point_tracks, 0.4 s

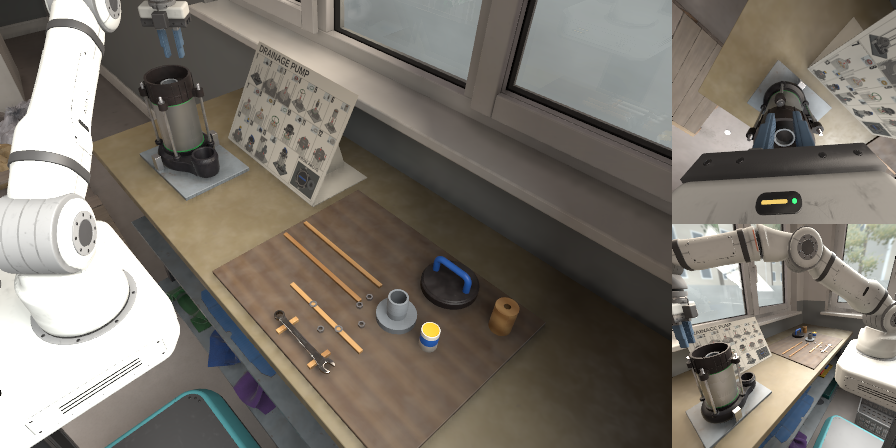R -420 -447 1241, 0 72 69, 100 4 -5, 25. Base. Camera 809, -1 -73 -68
0: (161.5, 3.1, 1.158)
1: (164.9, 51.0, 1.242)
2: (181.7, 51.4, 1.240)
base: (0.000, 0.000, 0.000)

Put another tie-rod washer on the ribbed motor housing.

0: (171.8, 5.7, 1.083)
1: (175.0, 56.1, 1.168)
2: (192.3, 57.4, 1.163)
